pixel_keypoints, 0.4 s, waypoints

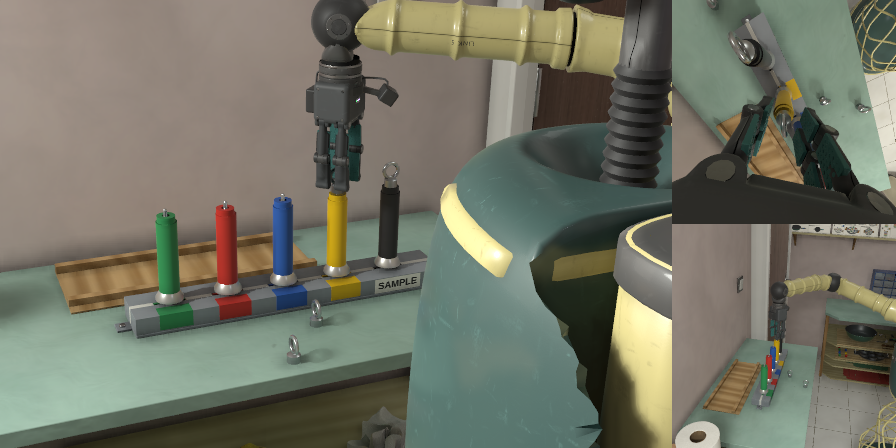R 4 -78 1519, -2 92 38, -36 35 -87, 38. Base. Camera 709, 2 -92 -38

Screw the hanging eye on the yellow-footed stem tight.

R503309500504420490500425511 B500500500
